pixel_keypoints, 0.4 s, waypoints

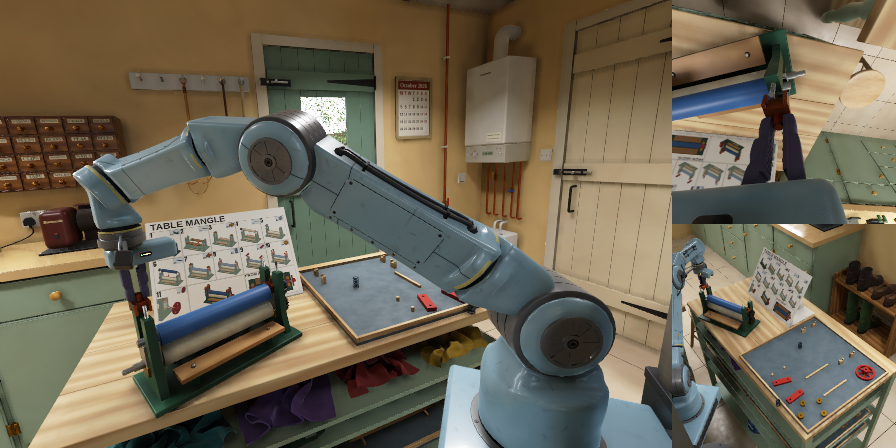R -362 123 563, 6 98 21, -69 19 -69, 11. Base. Camera 1291, -6 -98 -21

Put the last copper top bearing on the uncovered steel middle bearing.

R288512507306605499293610512
